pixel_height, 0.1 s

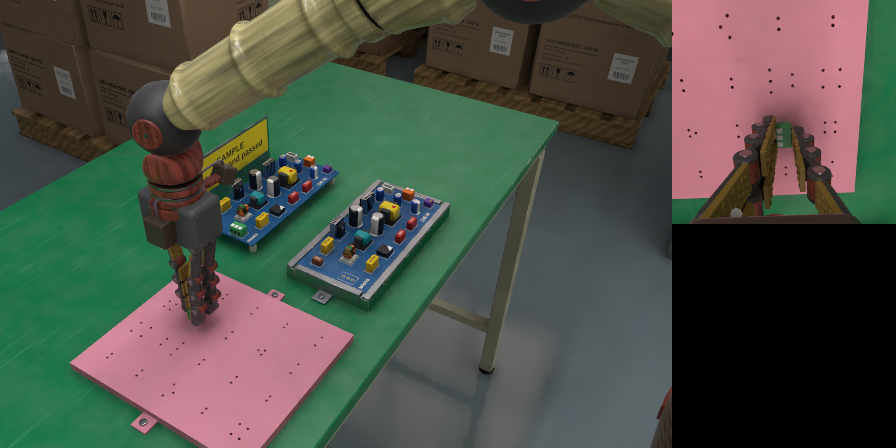R -183 613 643, 0 100 0, -85 0 53, 16. Camera 659, 1 60 80, 100 -1 0

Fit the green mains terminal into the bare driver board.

R204281078500517500496
